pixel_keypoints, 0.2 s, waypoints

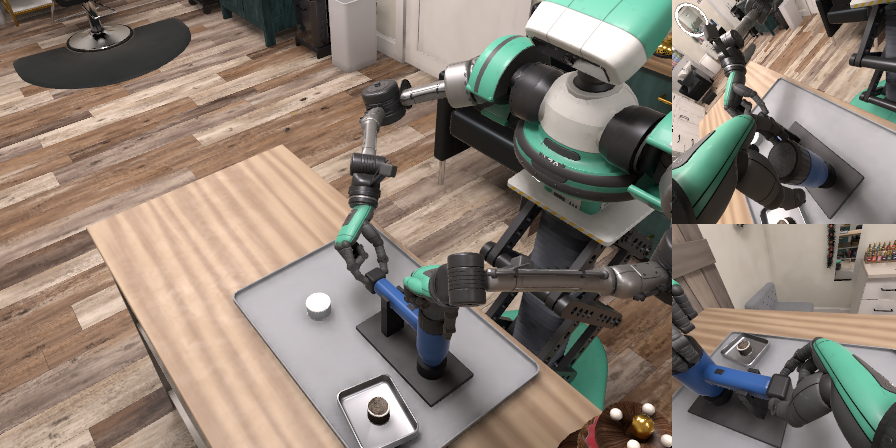R 73 98 1128, 45 89 4, -81 43 -40, 19, tips 15 23 124, 15 68 125, 7 45 63, -10 43 56, -22 42 51. L 174 155 988, 6 75 66, 28 62 -73, 70, tips 15 -4 125, 24 -89 126, 6 -89 126, -10 -40 66, -21 -39 59. Base. Camera 957, -6 -75 -66

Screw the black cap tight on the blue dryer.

R509492500541568498531576503t501519495i502483495m500500500r500500500l500500500 L602558500619651510579613491t500500500i500500500m500500500r500500500l500500500 B500500500
